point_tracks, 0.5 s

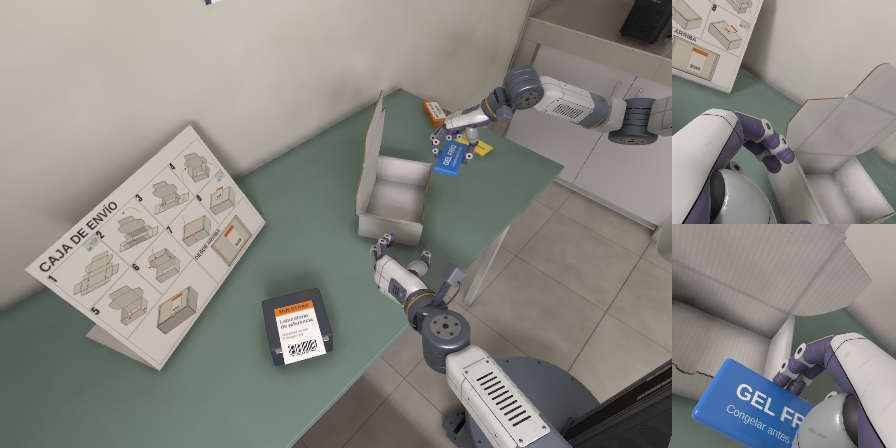R 291 -175 993, -7 75 66, -90 -33 28, 53, tips 15 10 124, 24 78 125, 7 79 125, -10 42 56, -22 41 51. L 135 44 756, 35 -46 82, 93 27 -25, 50, tips 15 -14 124, 24 -79 125, 7 -79 126, -10 -40 66, -21 -39 60. Base. Camera 764, 0 -66 -75
0: (463.1, 109.6, 0.914)
1: (464.0, 158.1, 0.983)
2: (435.7, 150.0, 1.004)
3: (0.015, 0.010, 0.124)
4: (0.024, 0.078, 0.125)
5: (0.007, 0.079, 0.125)
6: (-0.010, 0.042, 0.056)
7: (-0.022, 0.041, 0.051)
10: (390.5, 281.7, 0.658)
11: (423.0, 251.1, 0.747)
12: (387.6, 240.7, 0.764)
13: (0.015, -0.014, 0.124)
14: (0.024, -0.079, 0.125)
15: (0.007, -0.079, 0.126)
16: (-0.010, -0.040, 0.066)
17: (-0.021, -0.039, 0.060)
base: (0.000, 0.000, 0.000)

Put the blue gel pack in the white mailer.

0: (414.0, 130.1, 0.900)
1: (416.9, 176.0, 0.973)
2: (393.7, 171.6, 0.983)
3: (0.016, 0.026, 0.122)
4: (0.023, 0.070, 0.124)
5: (0.006, 0.071, 0.123)
6: (-0.011, 0.042, 0.057)
7: (-0.021, 0.040, 0.052)
10: (390.7, 282.0, 0.657)
11: (423.3, 251.3, 0.746)
12: (387.8, 240.8, 0.764)
